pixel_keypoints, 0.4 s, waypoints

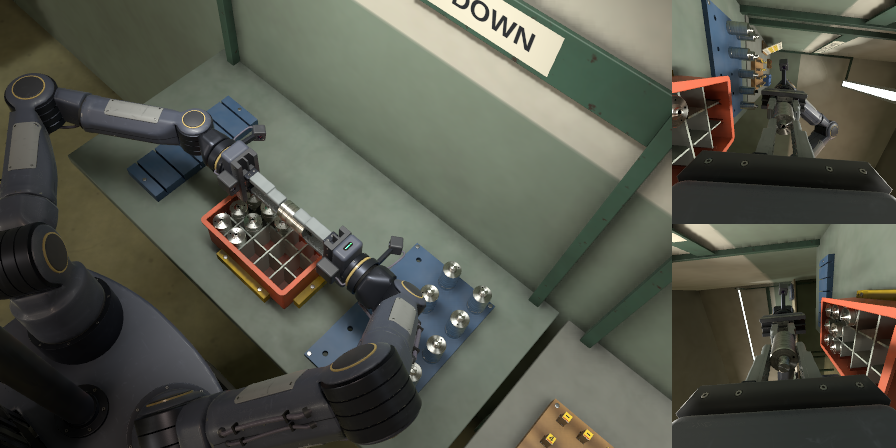R -59 -1 1077, -72 -61 33, -2 49 87, 35. L -101 -37 1094, 72 61 -32, 3 -49 -87, 21. Base. Camera 1138, 3 -49 -87

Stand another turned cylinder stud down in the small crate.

R514561500465493514465502487 L398410499443464508443472491 B500500500
